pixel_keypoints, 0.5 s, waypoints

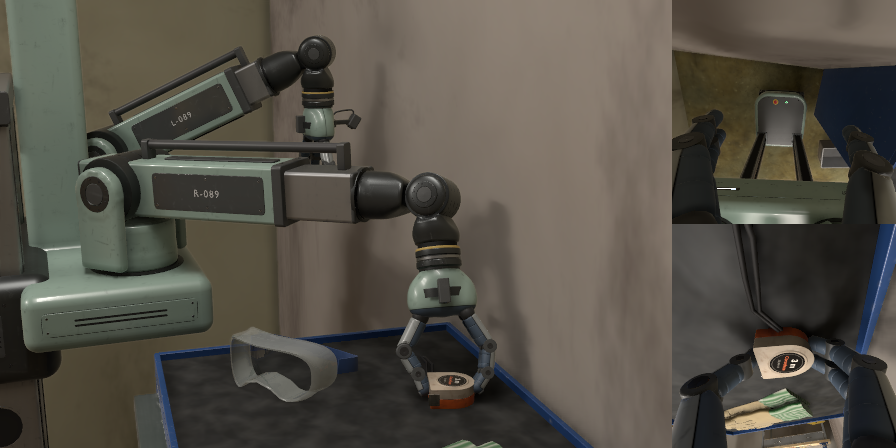R 147 206 1177, 7 99 -15, 100 -7 -2, 49, tips 0 -33 145, 12 33 146, -12 35 147. L -31 -73 1705, 1 97 23, 32 22 -92, 126, tips 0 75 145, 12 -74 147, -12 -74 147. Camera 497, -1 -97 -23

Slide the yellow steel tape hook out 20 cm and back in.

R602573494590714497631709494t500527491i500479495m500477494 L476344491490447496474433485t500485500i500517501m500517501
